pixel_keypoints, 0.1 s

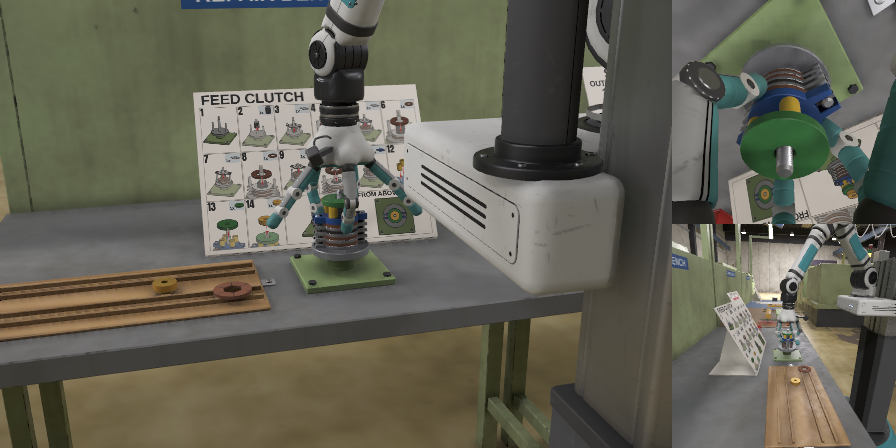R 7 -10 1065, 2 95 30, -25 -29 92, 52, tips 0 -35 147, 113 -37 129, 20 27 147, -19 26 147, -112 -36 129. Base. Camera 406, -1 -95 -30

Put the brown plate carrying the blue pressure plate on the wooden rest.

R503377500509497508499482493t500529485i494502506m486480488r515480488l506502505
